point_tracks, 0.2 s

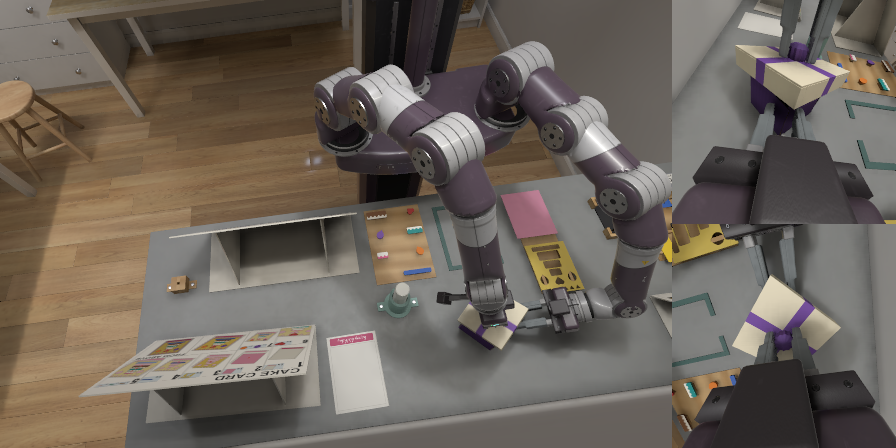R 357 205 876, 38 42 82, 7 88 -48, 24. L 433 226 922, -87 28 41, -7 -89 45, 28. Base. Camera 1005, -5 -47 -88
0: (487.7, 298.9, 0.778)
1: (488.1, 302.8, 0.887)
2: (493.1, 321.9, 0.866)
10: (570.3, 307.4, 0.873)
11: (511.7, 306.9, 0.933)
12: (517.4, 326.9, 0.911)
base: (0.000, 0.000, 0.000)

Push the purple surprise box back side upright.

0: (492.2, 298.5, 0.778)
1: (490.6, 308.0, 0.884)
2: (492.9, 316.6, 0.874)
10: (570.2, 307.5, 0.873)
11: (511.7, 307.0, 0.933)
12: (517.3, 326.9, 0.911)
